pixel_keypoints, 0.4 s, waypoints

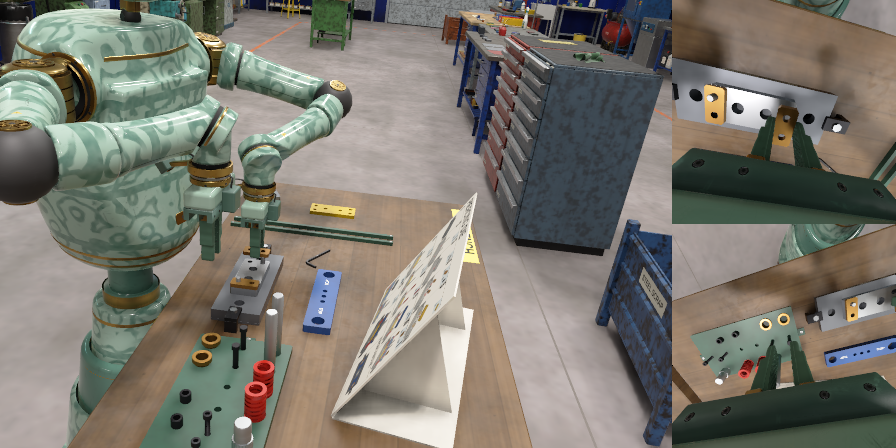R -207 42 969, -8 91 41, 16 -40 90, 19. L -170 53 1265, -8 91 42, 11 -41 91, 25. Base. Camera 663, 9 -91 -42

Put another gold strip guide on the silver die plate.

R375435500 L422465504422538495419544512 B500500500
